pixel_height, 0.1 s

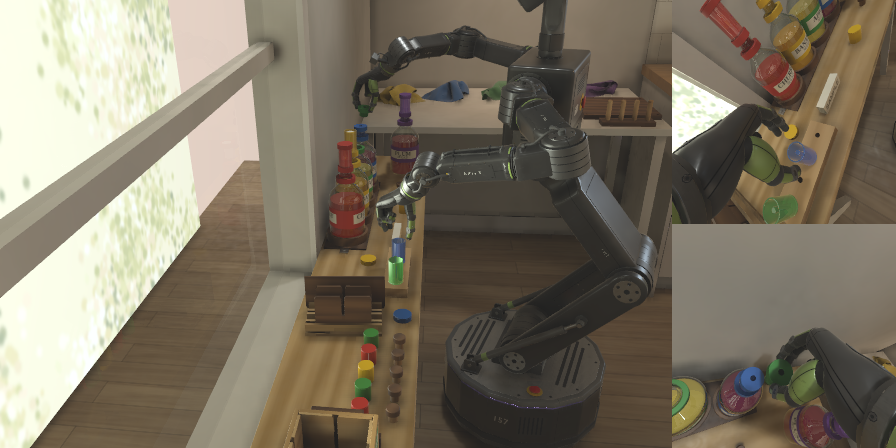R 72 543 1985, -15 99 -6, -72 -7 69, 36, tips 15 20 124, 24 70 125, 7 71 125, -11 42 56, -22 42 51. L 131 706 1411, 0 100 1, 66 1 -75, 56, tips 15 -11 125, 23 -82 125, 6 -82 125, -10 -40 66, -21 -39 60. Base. Camera 825, -2 44 90, 100 4 0

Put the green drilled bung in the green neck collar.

R360110281502496502485t501518496i499492498m500490497r500500500l501500501 L397229119500500500501t500500499i501499500m500500500r500500500l500500500 B500500500
